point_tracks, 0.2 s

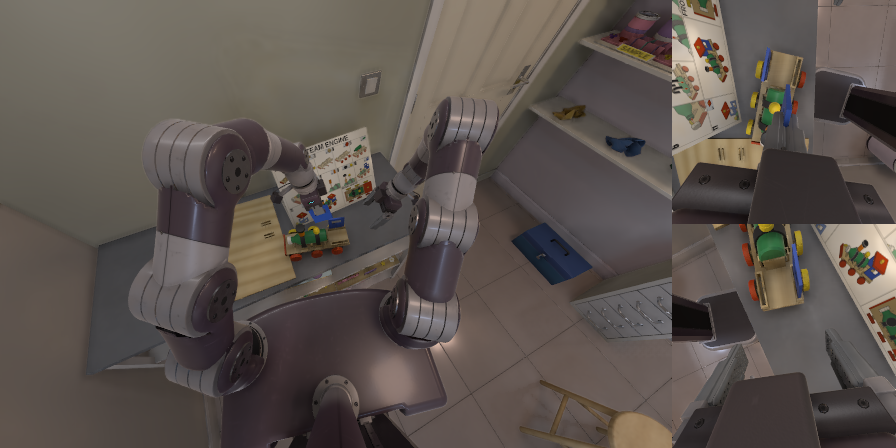R 125 -36 805, -48 52 71, -17 -84 51, 94. L -54 -46 710, 21 48 85, 22 83 -52, 4. Base. Camera 838, 0 -52 -85
0: (392.0, 192.5, 0.720)
1: (373.9, 226.6, 0.776)
2: (366.1, 200.5, 0.834)
10: (305.8, 185.1, 0.608)
11: (318.8, 211.6, 0.704)
12: (317.4, 205.6, 0.717)
base: (0.000, 0.000, 0.000)

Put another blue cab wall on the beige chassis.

0: (391.9, 192.5, 0.721)
1: (373.9, 226.5, 0.776)
2: (366.1, 200.4, 0.834)
10: (317.0, 196.5, 0.631)
11: (329.5, 219.9, 0.727)
12: (328.3, 214.9, 0.738)
